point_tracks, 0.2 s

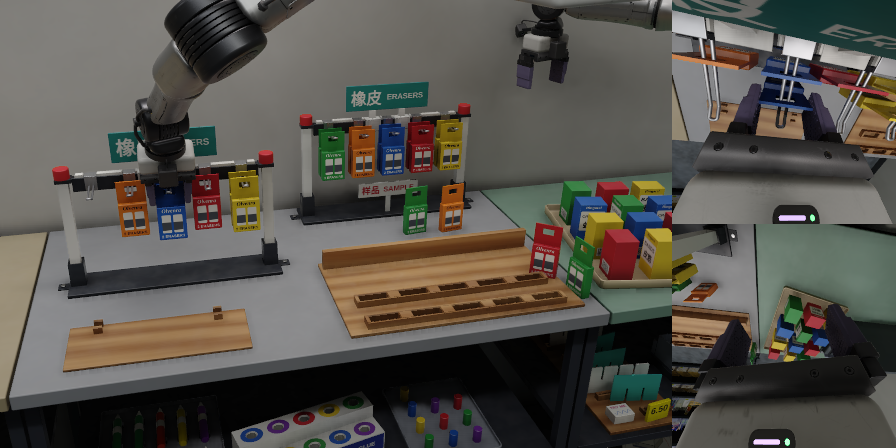R 473 -334 1697, -1 90 43, 85 -22 48, 94. L -304 -57 1342, -9 70 71, 97 -9 22, 52. Base. Camera 1583, 0 -90 -43
0: (546.8, 25.6, 1.646)
1: (521.8, 81.6, 1.670)
2: (557.1, 75.5, 1.725)
10: (163.8, 140.7, 1.257)
11: (188.6, 190.3, 1.350)
12: (148.4, 193.7, 1.334)
base: (0.000, 0.000, 0.000)

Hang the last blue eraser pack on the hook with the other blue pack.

0: (546.8, 25.6, 1.645)
1: (521.8, 81.6, 1.670)
2: (557.1, 75.5, 1.725)
10: (163.6, 140.7, 1.257)
11: (191.2, 190.1, 1.351)
12: (145.4, 193.9, 1.333)
